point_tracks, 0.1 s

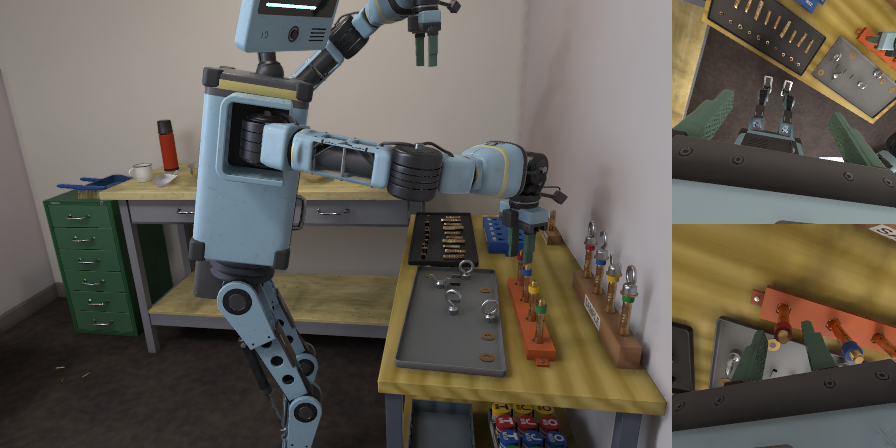R 430 72 1165, 6 95 32, 32 28 -90, 40. L 239 -431 1324, 6 95 32, 10 31 -95, 110. Base. Camera 558, -6 -95 -31
0: (522.6, 204.4, 1.127)
1: (511.1, 249.4, 1.192)
2: (528.0, 258.1, 1.138)
10: (424.9, 11.7, 1.286)
11: (432.3, 60.7, 1.263)
12: (418.8, 60.6, 1.386)
base: (0.000, 0.000, 0.000)

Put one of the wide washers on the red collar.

0: (522.6, 197.9, 1.122)
1: (511.2, 243.5, 1.188)
2: (528.0, 252.0, 1.133)
